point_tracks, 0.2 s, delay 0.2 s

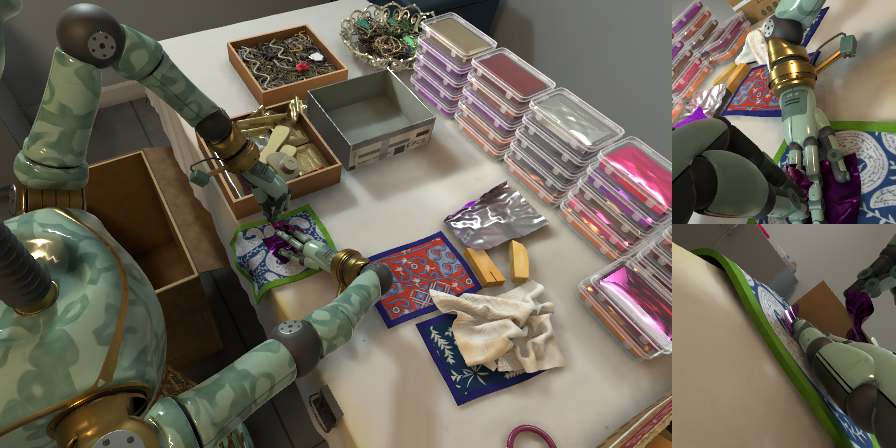R -58 79 901, -29 30 91, -66 -75 4, 25, tips 47 87 62, 22 121 81, 3 129 85. L -118 -12 830, -8 70 71, -98 -18 7, 0, tips 11 -35 106, 14 -43 106, 6 -37 54. Camera 1476, 6 -60 -79
0: (322.0, 247.5, 0.792)
1: (313.5, 271.1, 0.901)
2: (298.6, 254.1, 0.902)
3: (0.047, 0.087, 0.062)
4: (0.022, 0.121, 0.081)
5: (0.003, 0.129, 0.085)
10: (269.2, 165.0, 0.745)
11: (265.8, 215.3, 0.831)
12: (276.4, 217.2, 0.830)
13: (0.011, -0.035, 0.106)
14: (0.014, -0.043, 0.106)
15: (0.006, -0.037, 0.054)

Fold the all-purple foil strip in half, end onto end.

0: (321.6, 247.6, 0.794)
1: (313.1, 271.1, 0.902)
2: (299.2, 255.3, 0.904)
3: (0.046, 0.088, 0.062)
4: (0.023, 0.118, 0.083)
5: (0.004, 0.126, 0.089)
10: (262.6, 176.6, 0.750)
11: (259.9, 224.9, 0.837)
12: (270.3, 227.0, 0.836)
13: (0.014, -0.047, 0.102)
14: (0.016, -0.032, 0.101)
